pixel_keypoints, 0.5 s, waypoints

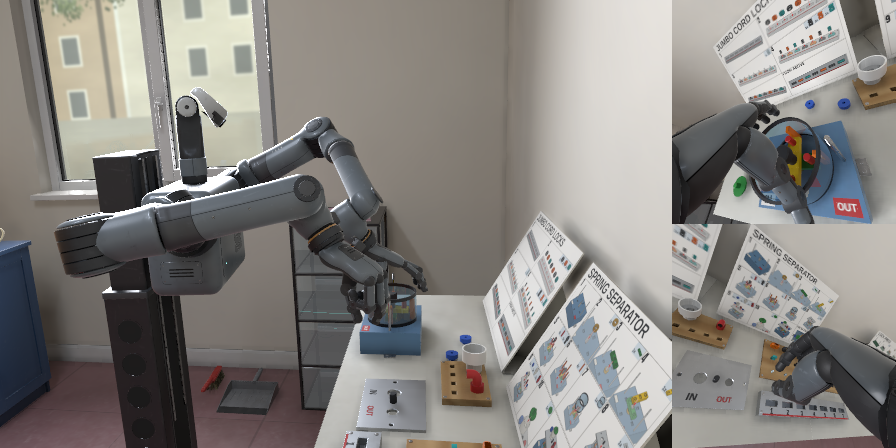R 52 160 939, 5 98 21, 86 6 -51, 5, tips 17 31 124, 25 62 125, 6 44 76, -13 40 67. L 136 171 1310, 5 98 20, -96 11 -25, 96, tips 17 32 109, 31 -126 110, 6 -127 111, -20 -126 107. Base. Camera 573, -5 -98 -22

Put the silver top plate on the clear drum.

R526536500500628524559644475t500456498i504544498m500561549r500500499 Lt500500500i500500500m500500500r500500500 B500500500
